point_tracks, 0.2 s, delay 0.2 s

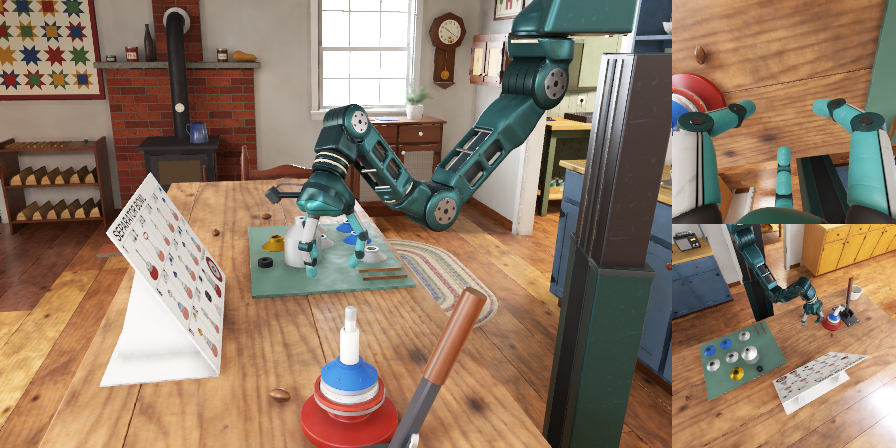R -17 64 956, 0 95 32, 49 -28 82, 76, tips 0 -46 152, 41 23 153, -40 23 153. Base. Camera 525, 0 -95 -31
0: (325.0, 194.0, 0.918)
1: (311.0, 268.1, 0.917)
2: (338.3, 250.0, 0.996)
3: (0.000, -0.046, 0.152)
4: (0.041, 0.023, 0.153)
5: (-0.040, 0.023, 0.153)
base: (0.000, 0.000, 0.000)

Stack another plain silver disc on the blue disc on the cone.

0: (332.2, 194.5, 1.019)
1: (316.4, 260.3, 1.022)
2: (347.5, 246.2, 1.092)
5: (-0.040, 0.024, 0.153)
